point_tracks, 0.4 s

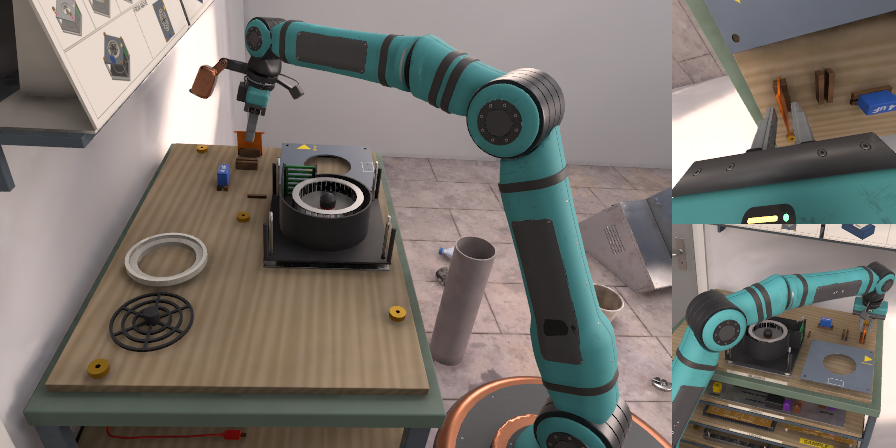R -202 -214 1161, -27 80 53, 5 56 -83, 21. Camera 560, 7 -83 -56
0: (259.3, 84.2, 1.097)
1: (250.3, 129.0, 1.178)
2: (248.6, 136.2, 1.144)

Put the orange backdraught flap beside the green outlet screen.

0: (258.9, 84.6, 1.097)
1: (249.8, 131.1, 1.169)
2: (249.1, 134.7, 1.153)
